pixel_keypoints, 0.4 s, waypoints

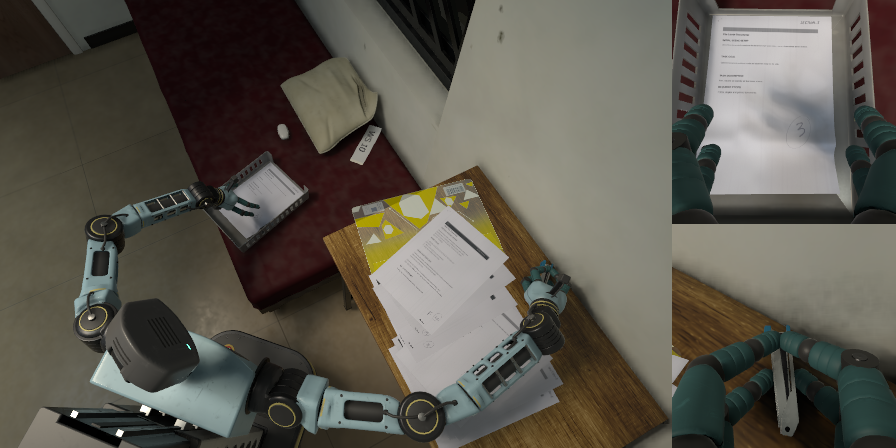R 527 131 1055, 44 -44 78, 86 44 -24, 0, tips 19 -9 128, 19 4 127, -19 14 130, -19 -15 130. L -340 -89 1547, 42 1 91, 69 65 -32, 109, tips 19 63 131, 19 -63 131, -19 -63 131, -19 62 131. Camera 1814, -4 -41 -91

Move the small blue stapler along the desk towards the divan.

R706619500703573501714580499t500496501i500505502m500496499r500505499 L385459500417478501397447499t500499500i500500500m500500500r500500500
